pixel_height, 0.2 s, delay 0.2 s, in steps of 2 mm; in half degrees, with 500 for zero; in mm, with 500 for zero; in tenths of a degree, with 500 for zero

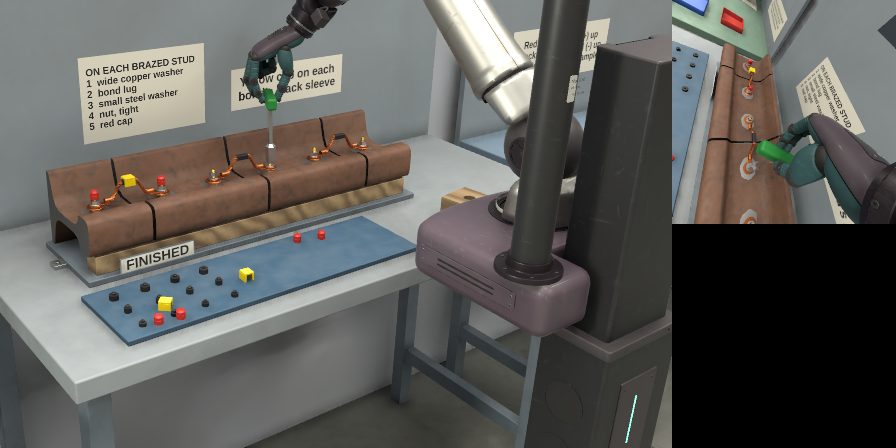R -107 493 1680, 1 100 1, -99 1 -11, 14, tips 14 33 124, 23 61 125, 7 63 125, -10 43 56, -22 42 51. Base. Camera 1539, 2 41 91, 100 -4 0

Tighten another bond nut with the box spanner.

R269097521500592500486t504527489i499485494m499486494r500500500l500500500 B500500500
